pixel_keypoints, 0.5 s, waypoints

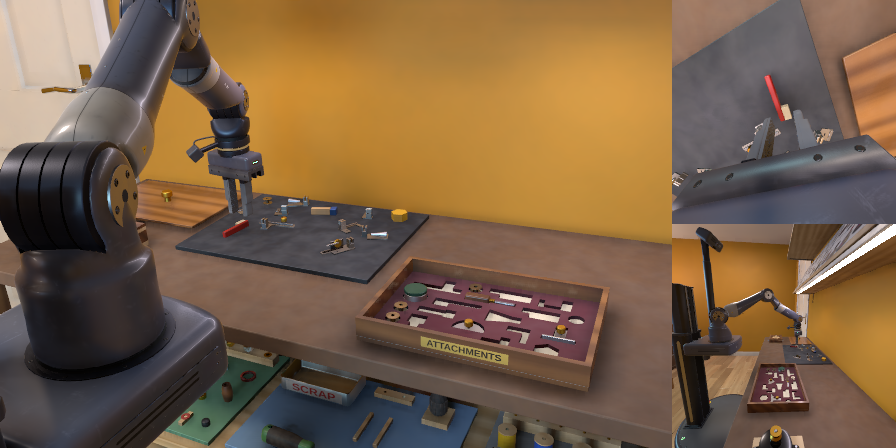R -198 -33 1331, 6 92 38, -81 -18 55, 30. Base. Camera 515, -6 -92 -38

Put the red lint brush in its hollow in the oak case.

R399408507414493507397487506 B500500500
